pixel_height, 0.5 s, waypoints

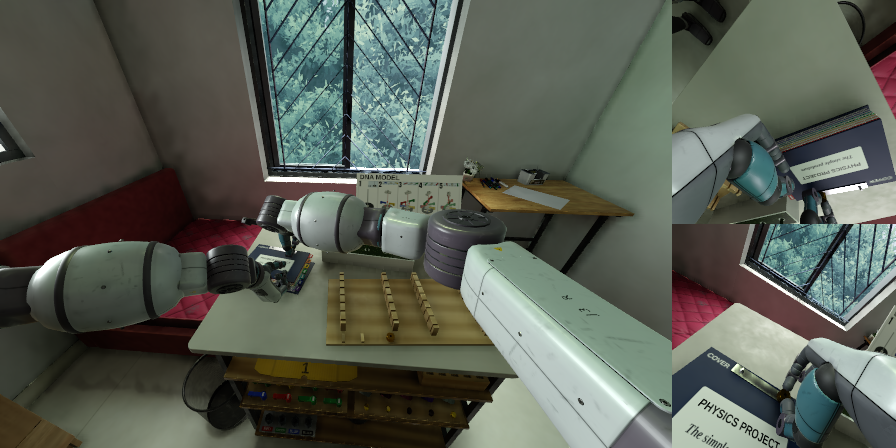R -155 520 647, 0 100 1, 25 -1 97, 3, tips 20 41 133, 27 73 135, 9 56 79. L -168 497 523, 25 25 94, -19 -94 30, 0, tips 22 -43 153, 24 -73 155, 9 -54 93. Base. Head 0 32. Camera 574, 0 53 85, 100 0 0

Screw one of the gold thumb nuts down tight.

R292250052499524500501t500499500i500500501m500499501 L282271069500500500507t499500500i498484502m500500500 B499500500 E500501
